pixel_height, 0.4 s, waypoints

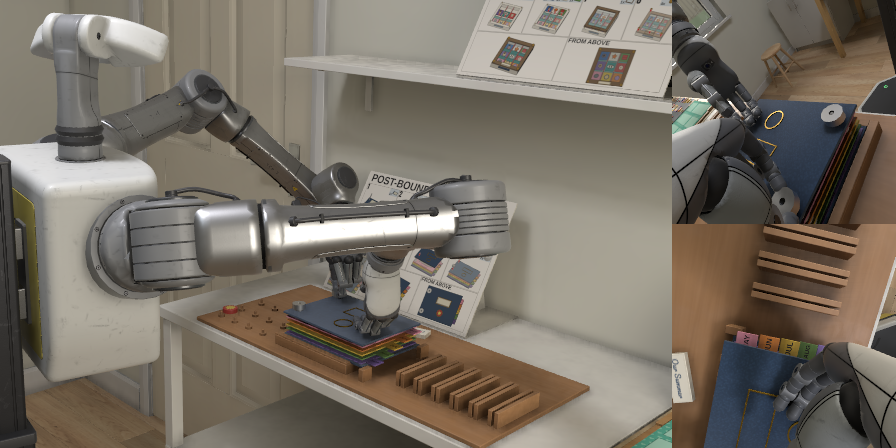R 78 576 1595, -31 44 84, 15 90 -42, 39, tips 14 23 134, 25 78 136, 6 78 136, -11 79 131. L 24 610 1737, 2 100 1, -21 0 98, 10, tips 17 -32 122, 18 -69 124, 7 -49 68, -11 -47 60. Base. Camera 697, 1 26 97, 100 -3 0

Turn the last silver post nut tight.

R368306113501500500511t500500500i500500500m501523501r500500500 L338294086501602503490t500491497i502509496m500501500r500501500 B500500500
